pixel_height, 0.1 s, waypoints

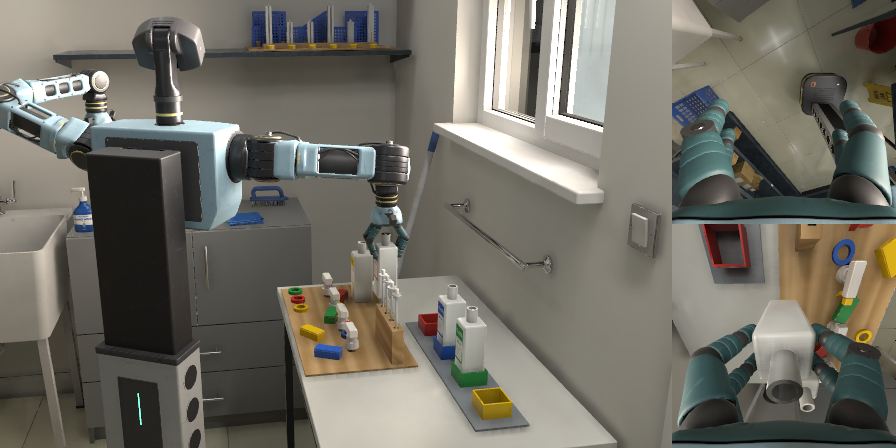R 135 637 1904, 0 100 0, -99 0 -17, 50, tips 19 -33 130, 19 33 131, -19 33 131, -19 -33 131. L -688 404 2081, 0 100 0, 95 0 -31, 112, tips 19 66 131, 19 -66 131, -19 -66 131, -19 66 131. Base. Camera 840, 0 28 96, 100 0 0

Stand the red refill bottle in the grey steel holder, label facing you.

R417257206500499501485t500520495i500467489m500467489r500531490 L100157436500500500500
